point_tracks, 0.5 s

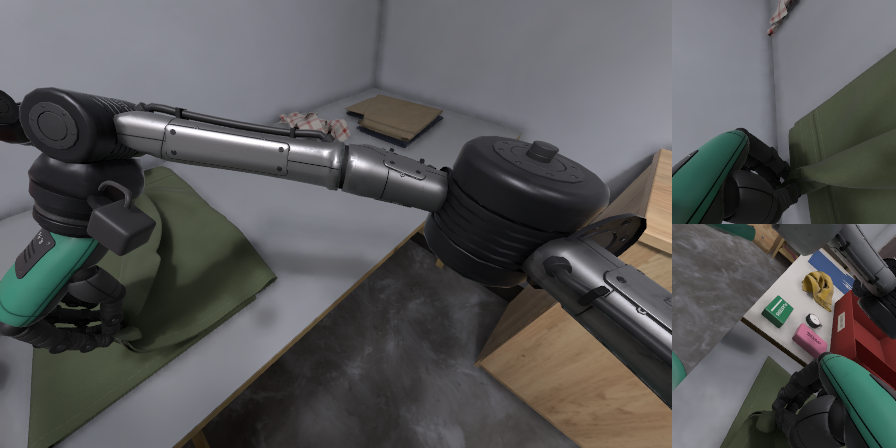R -255 119 284, 1 70 71, -73 49 -47, 0, tips 14 47 120, 20 56 125, 4 57 125, -13 51 121, -27 53 110. L -499 -114 559, -31 56 77, -41 65 -63, 0, tips 22 -45 123, 21 -61 127, 4 -53 124, -12 -50 122, -27 -52 110. Base. Head 0 27. Camera 380, 0 -70 -71
0: (10.8, 266.7, 0.198)
1: (119.7, 322.2, 0.288)
2: (99.2, 334.4, 0.279)
3: (0.014, 0.047, 0.120)
4: (0.020, 0.056, 0.125)
5: (0.004, 0.057, 0.125)
6: (-0.013, 0.051, 0.121)
7: (-0.027, 0.053, 0.110)
10: (86.5, 126.0, 0.467)
11: (106.6, 174.4, 0.553)
12: (115.4, 169.7, 0.566)
13: (0.022, -0.045, 0.123)
14: (0.021, -0.061, 0.127)
15: (0.004, -0.053, 0.124)
16: (-0.012, -0.050, 0.122)
17: (-0.027, -0.052, 0.110)
base: (0.000, 0.000, 0.000)
head: (-0.001, 0.472)

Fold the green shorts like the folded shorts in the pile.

0: (-22.6, 327.9, 0.205)
1: (91.4, 364.4, 0.294)
2: (69.5, 378.7, 0.284)
3: (0.020, 0.077, 0.101)
4: (0.020, 0.033, 0.114)
5: (0.005, 0.044, 0.119)
10: (83.2, 139.1, 0.473)
11: (104.8, 184.0, 0.562)
12: (114.0, 179.3, 0.574)
13: (0.018, -0.060, 0.116)
14: (0.020, -0.044, 0.121)
15: (0.004, -0.049, 0.123)
